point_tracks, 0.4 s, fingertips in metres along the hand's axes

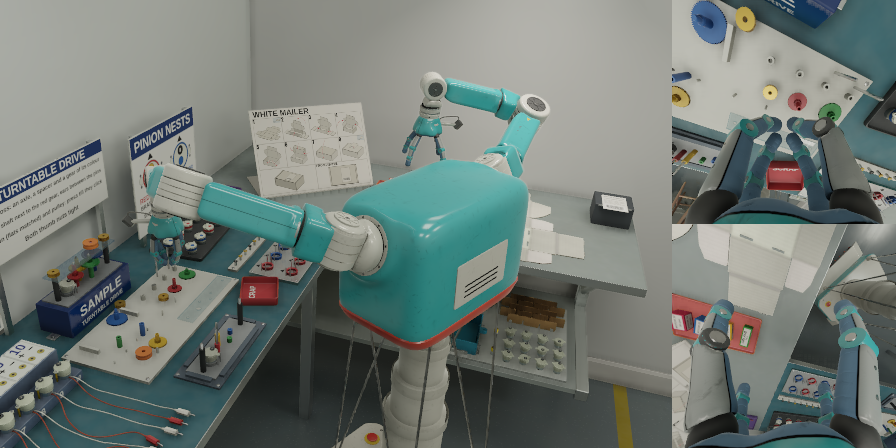R 261 -199 1877, -6 89 46, -71 28 -64, 126, tips 0 -73 123, 72 0 123, 0 72 123, -72 0 123. L -414 87 1564, -4 89 46, -77 -32 55, 13, tips 0 14 123, 12 0 123, 0 -12 123, -13 0 123. Base. Camera 925, 5 -89 -46
0: (428.0, 117.2, 1.822)
1: (437.7, 150.9, 1.924)
2: (407.1, 161.6, 1.830)
3 thumb: (0.000, -0.073, 0.123)
4 index: (0.072, 0.000, 0.123)
5 middle: (0.000, 0.072, 0.123)
6 ring: (-0.072, 0.000, 0.123)
10: (163.8, 214.7, 1.509)
11: (163.6, 255.8, 1.573)
12: (171.9, 260.4, 1.555)
13 thumb: (0.000, 0.014, 0.123)
14 index: (0.012, 0.000, 0.123)
15 middle: (0.000, -0.012, 0.123)
16 ring: (-0.013, 0.000, 0.123)
base: (0.000, 0.000, 0.000)

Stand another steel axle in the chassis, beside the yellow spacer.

0: (427.9, 117.3, 1.822)
1: (437.7, 151.0, 1.924)
2: (407.1, 161.6, 1.830)
10: (150.5, 202.9, 1.569)
11: (150.4, 242.7, 1.633)
12: (158.6, 247.3, 1.614)
14 index: (0.013, 0.000, 0.123)
15 middle: (0.000, -0.014, 0.123)
16 ring: (-0.014, 0.000, 0.123)
